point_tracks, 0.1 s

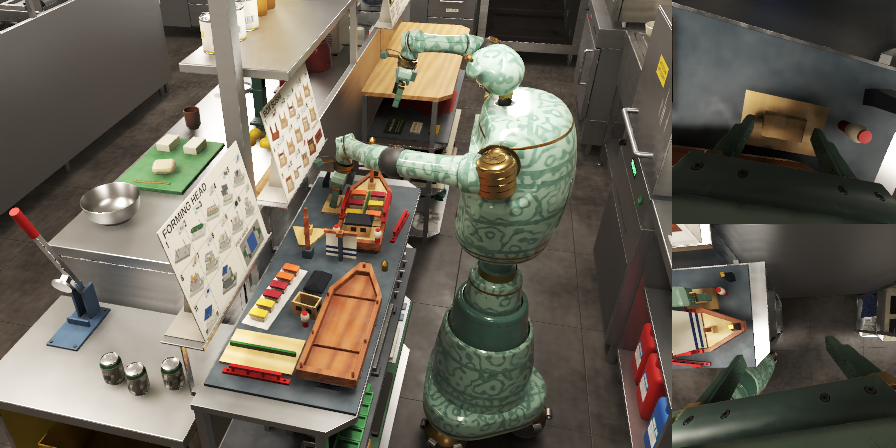R 216 -459 2252, -24 79 57, 8 -57 82, 110. L 2 -91 2174, -17 78 60, 24 -56 80, 78. Base. Camera 2081, -2 -82 -57
0: (404.8, 65.1, 2.184)
1: (394.8, 103.4, 2.199)
2: (394.8, 88.9, 2.305)
10: (341.6, 168.1, 2.103)
11: (338.9, 189.6, 2.213)
12: (332.3, 204.3, 2.135)
base: (0.000, 0.000, 0.000)

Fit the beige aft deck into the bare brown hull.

0: (404.8, 65.1, 2.183)
1: (394.8, 103.4, 2.198)
2: (394.8, 88.9, 2.305)
10: (341.1, 170.2, 2.107)
11: (338.4, 191.4, 2.218)
12: (331.6, 206.2, 2.140)
